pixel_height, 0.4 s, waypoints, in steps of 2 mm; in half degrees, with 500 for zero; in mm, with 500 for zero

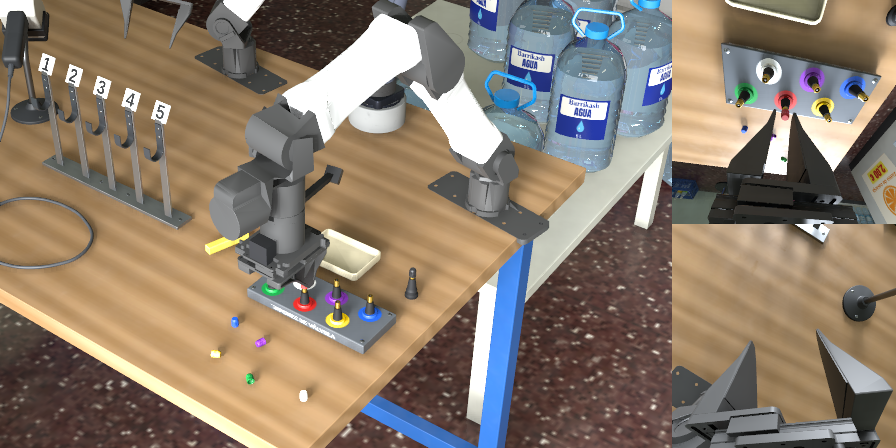R -320 904 1752, -21 84 -50, -97 -25 -1, 75. L -39 963 1172, -2 100 1, 80 2 -60, 20. Camera 1887, 0 60 80, 100 -1 0

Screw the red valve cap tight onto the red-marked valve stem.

R148036492 L302281458503405497500
